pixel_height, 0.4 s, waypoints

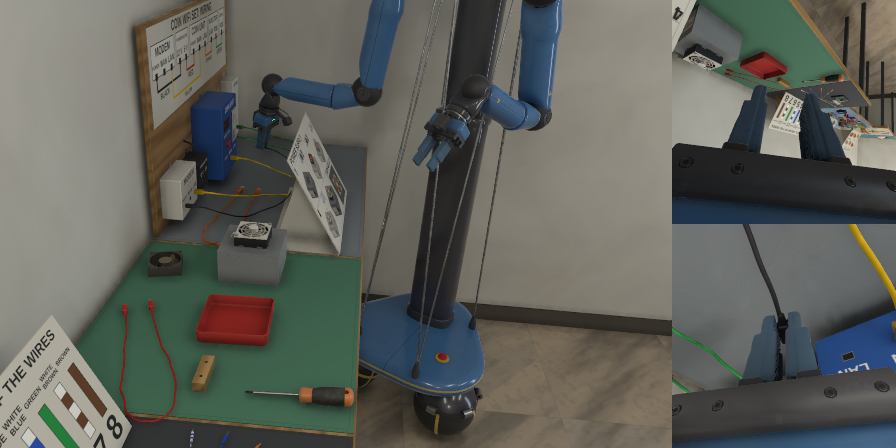R -213 711 1951, -17 98 12, -43 4 -90, 11. L 250 507 1340, -53 71 -47, 66 0 -75, 34. Base. Camera 805, 3 46 89, 100 -6 0

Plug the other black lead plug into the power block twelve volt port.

R263138163502500483489 L424161298 B500500500
